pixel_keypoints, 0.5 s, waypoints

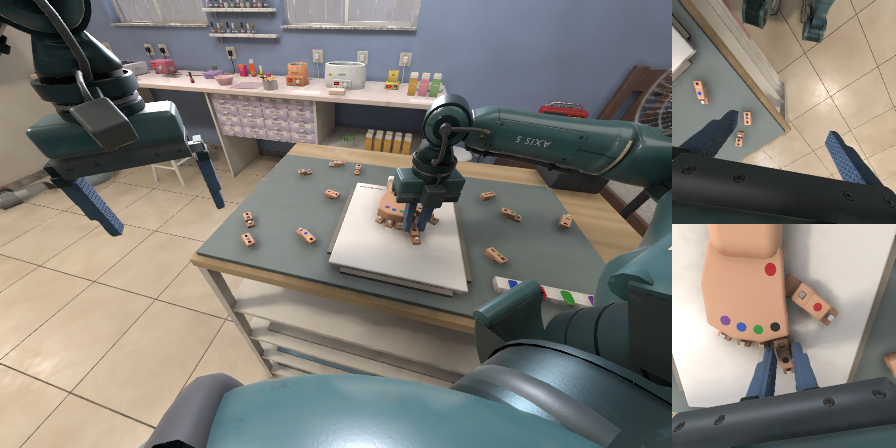R 163 1 487, -1 74 67, 100 -2 3, 20. L -219 -18 305, 0 74 68, -90 30 -33, 110. Base. Head -26 42. Camera 379, 0 -74 -67

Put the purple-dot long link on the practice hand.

R604367382571462403597461404 L273335502 B500500500
